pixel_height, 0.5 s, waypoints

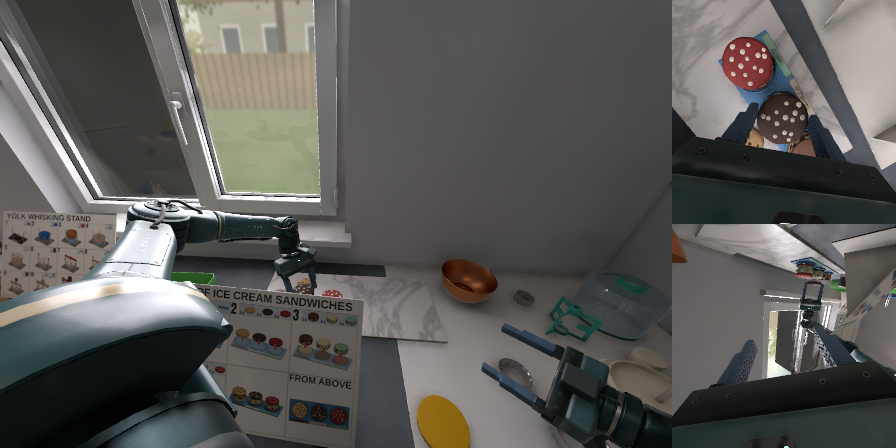R 302 406 241, -63 16 76, -70 30 -65, 80. L -102 528 504, 22 94 -25, -76 1 -65, 69. Base. Head 39 30. Camera 616, 0 50 87, 100 0 0

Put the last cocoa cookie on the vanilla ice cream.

R499349210500500500500 L303294068500500500511 B500500500 E500500
